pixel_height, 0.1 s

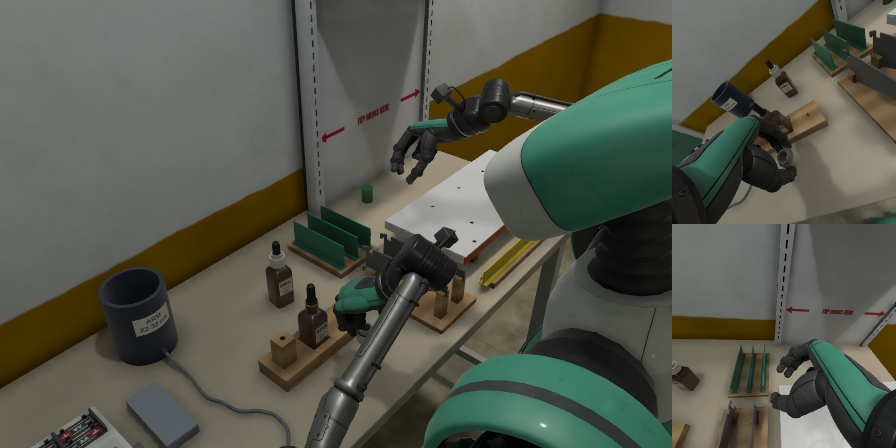R 119 559 1009, -45 87 -22, -44 0 90, 30, tips 15 24 125, 24 69 125, 7 69 125, -10 40 66, -21 39 59. L 29 673 688, 0 100 0, 82 0 -58, 24, tips 15 -28 125, 24 -67 125, 7 -67 125, -10 -41 61, -21 -40 55. Base. Camera 767, -2 56 83, 100 3 0

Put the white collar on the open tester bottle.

R404171208500500500501t500500500i500501501m500500500r500500500l499500500 L353308133499484500485t501494498i500503499m500503499r500501500l500500500 B500500500
